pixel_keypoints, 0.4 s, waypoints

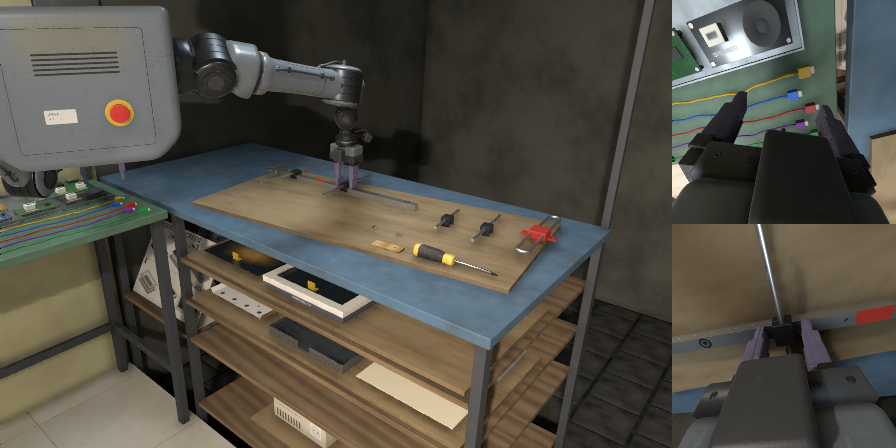R 32 -132 1707, 0 93 38, -77 -24 59, 45. L -697 -141 1621, 0 93 38, 93 -14 35, 94. Base. Camera 568, 0 -93 -38

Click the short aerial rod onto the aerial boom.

R509363491517423491501417492 L262370500 B500500500
